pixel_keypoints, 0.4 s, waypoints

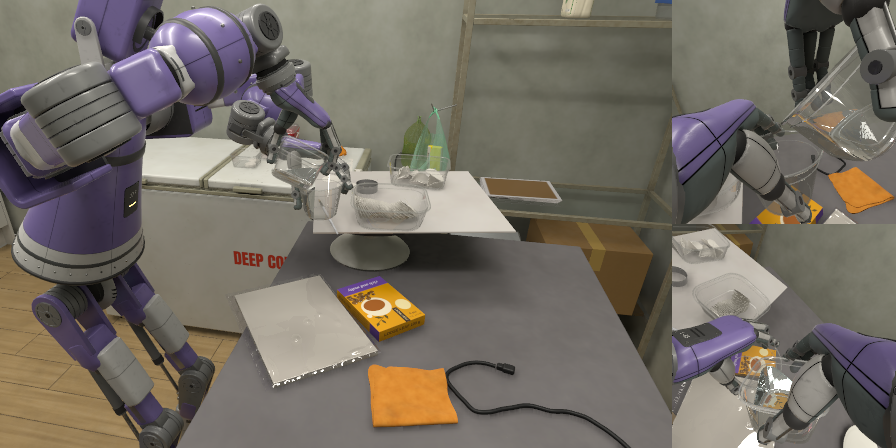R -63 -112 827, -19 88 44, 98 12 18, 82, tips 15 -3 125, 21 99 126, 4 89 126, -13 90 122. L -27 -59 902, 32 94 -10, -93 34 16, 85, tips 15 5 125, 21 -101 126, 4 -88 126, -12 -89 121. Camera 627, 1 -90 -44

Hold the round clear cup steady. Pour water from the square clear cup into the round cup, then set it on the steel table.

R475303500439399502488409498t500510502i499496501m500494500r500500500 L466368500465465499508441502t500492502i500509502m501508499r500500500
